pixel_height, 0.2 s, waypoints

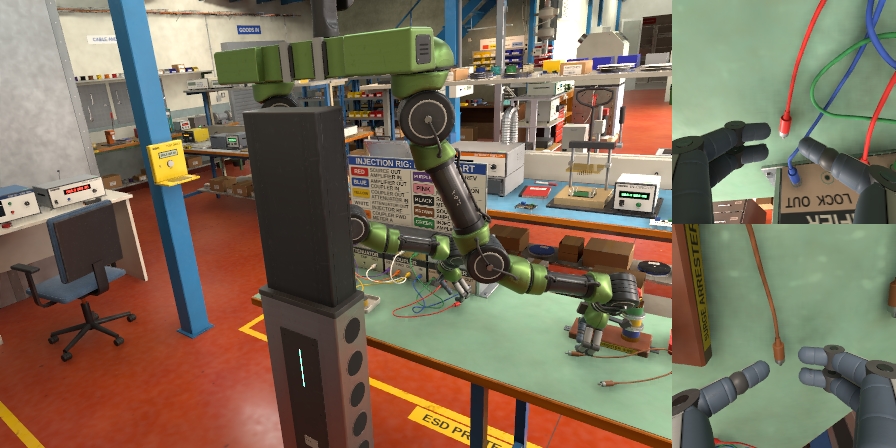R 611 803 1106, -27 96 8, -30 0 -96, 27, tips 0 -22 130, 12 22 131, -12 21 131. L 346 798 1432, 24 96 15, -53 0 85, 27, tips 0 22 129, 12 -21 131, -12 -22 131. Base. Camera 838, -3 33 94, 100 9 0

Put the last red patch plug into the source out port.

R579346035501499500500t500500500i500500500m500500500 L456300022500499500501t500500500i500500500m500500500 B500500500
